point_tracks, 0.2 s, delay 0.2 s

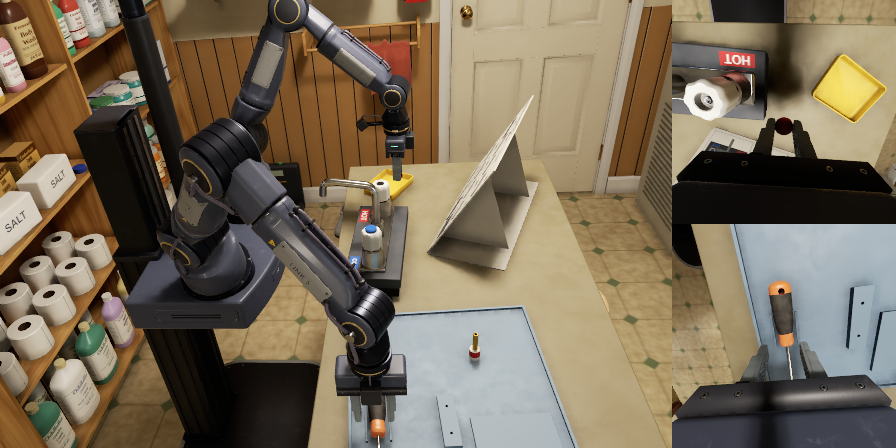R 65 320 936, 9 82 56, 99 -4 -10, 44. L 163 -135 1464, 9 82 57, 17 -57 80, 25. Base. Camera 867, -10 -82 -57
0: (369.2, 363.8, 0.869)
1: (354.6, 412.0, 0.939)
2: (392.4, 411.6, 0.933)
10: (395.3, 130.4, 1.396)
11: (397.2, 167.7, 1.482)
12: (395.9, 176.1, 1.446)
base: (0.000, 0.000, 0.000)

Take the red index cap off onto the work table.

0: (369.3, 363.8, 0.869)
1: (354.6, 412.0, 0.939)
2: (392.3, 411.7, 0.933)
10: (399.8, 156.5, 1.461)
11: (401.6, 193.1, 1.536)
12: (401.1, 197.0, 1.520)
